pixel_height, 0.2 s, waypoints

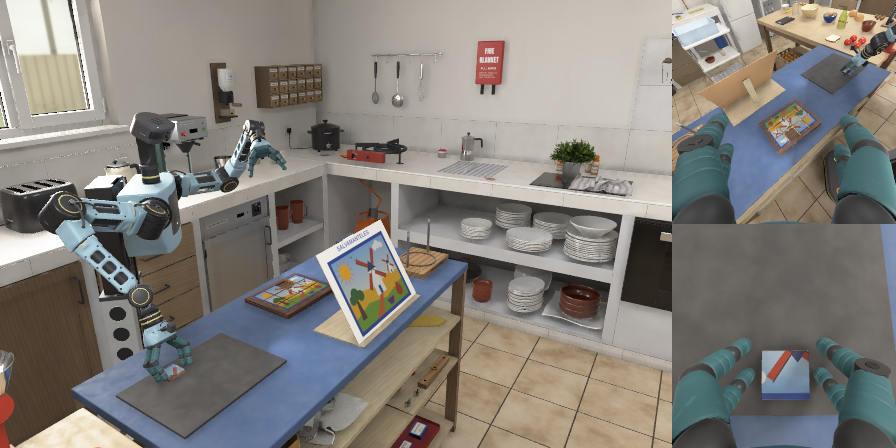R -469 818 1180, 38 89 -26, -57 0 -82, 67, tips 19 -41 131, 19 41 131, -19 42 131, -19 -42 131. L -275 412 1886, 30 57 -76, -95 13 -27, 112, tips 19 66 131, 19 -66 131, -19 -66 131, -19 66 131. Base. Camera 848, -1 32 95, 100 2 0

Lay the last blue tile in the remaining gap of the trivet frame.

R173368029500500500477t500512500i500488500m500488500r500512500 L266167436500500500500 B500500500
